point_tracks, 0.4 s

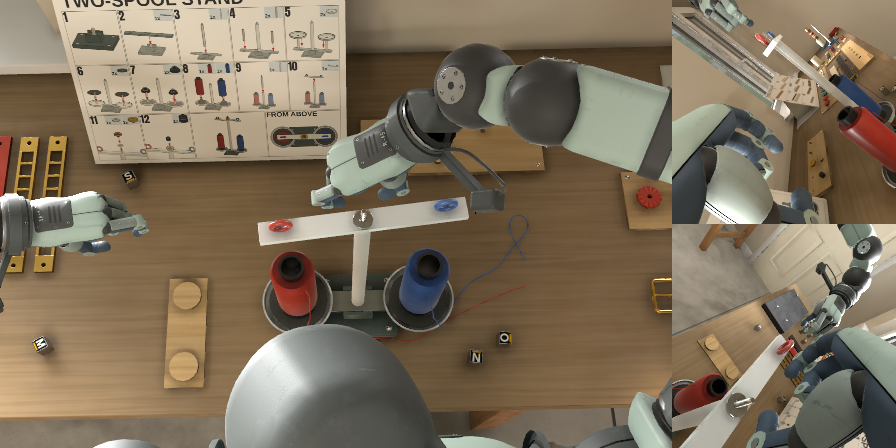R 26 -24 797, 1 35 94, -98 18 -6, 21, tips 13 16 90, 14 63 91, 6 37 62, -8 34 55. L -250 19 915, 42 22 88, -88 35 33, 23, tips 14 -14 91, 14 -64 91, 5 -36 62, -8 -34 55. Base. Camera 1935, -1 -35 -94
0: (363.3, 148.9, 0.685)
1: (379.9, 196.1, 0.798)
2: (341.1, 203.3, 0.796)
3: (0.013, 0.016, 0.090)
4: (0.014, 0.063, 0.091)
5: (0.006, 0.037, 0.062)
6: (-0.008, 0.034, 0.055)
10: (49.3, 216.1, 0.809)
11: (110.7, 245.0, 0.922)
12: (139.2, 232.7, 0.908)
13: (0.014, -0.014, 0.091)
14: (0.014, -0.064, 0.091)
15: (0.005, -0.036, 0.062)
16: (-0.008, -0.034, 0.055)
base: (0.000, 0.000, 0.000)

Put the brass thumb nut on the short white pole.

0: (363.2, 149.0, 0.685)
1: (403.8, 191.8, 0.800)
2: (316.8, 207.8, 0.795)
3: (0.015, -0.010, 0.103)
4: (0.017, 0.088, 0.104)
5: (0.004, 0.081, 0.105)
10: (49.3, 216.3, 0.809)
11: (110.5, 245.2, 0.922)
12: (139.3, 232.8, 0.908)
13: (0.014, -0.014, 0.090)
14: (0.013, -0.064, 0.092)
